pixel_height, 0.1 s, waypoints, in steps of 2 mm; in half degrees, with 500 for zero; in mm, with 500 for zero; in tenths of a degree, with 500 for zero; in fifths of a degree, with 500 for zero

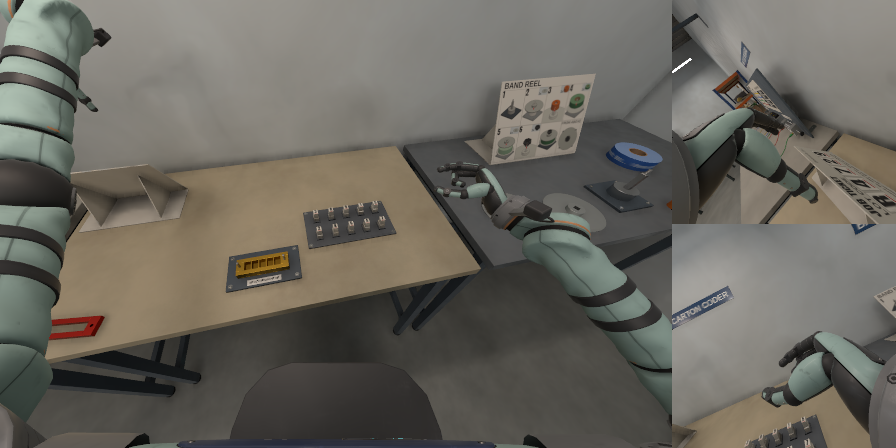R 213 289 356, -92 18 35, 30 -24 92, 23, tips 13 14 105, 14 62 105, 5 37 61. L -578 198 509, -29 94 19, 95 31 -6, 81, tips 13 10 103, 18 -89 104, 3 -89 105. Base. Head 0 47. Camera 1429, 0 77 64, 100 0 0

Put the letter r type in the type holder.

R415181556494490486487t500506498i500497498m500500501 L064098615t500500500 B501499500 E503497
